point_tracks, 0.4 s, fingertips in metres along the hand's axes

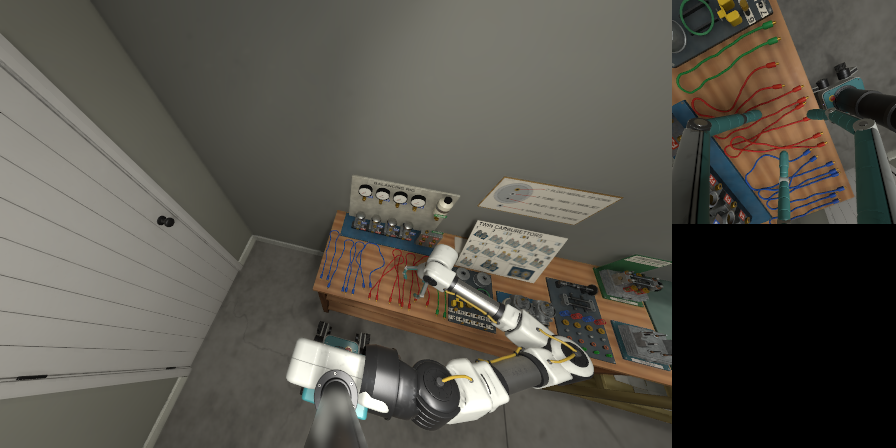R 357 271 1010, -2 53 85, -94 27 -20, 79, tips 0 -45 200, 40 23 200, -40 23 200. Base. Camera 1184, -1 -51 -86
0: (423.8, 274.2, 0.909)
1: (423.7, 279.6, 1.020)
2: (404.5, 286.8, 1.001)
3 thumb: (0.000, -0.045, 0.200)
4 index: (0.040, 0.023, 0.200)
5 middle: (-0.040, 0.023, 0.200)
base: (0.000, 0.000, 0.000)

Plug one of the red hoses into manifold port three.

0: (436.0, 279.3, 0.921)
1: (427.7, 284.0, 1.034)
2: (422.2, 294.4, 1.004)
3 thumb: (0.000, -0.025, 0.200)
4 index: (0.022, 0.013, 0.200)
5 middle: (-0.022, 0.013, 0.200)
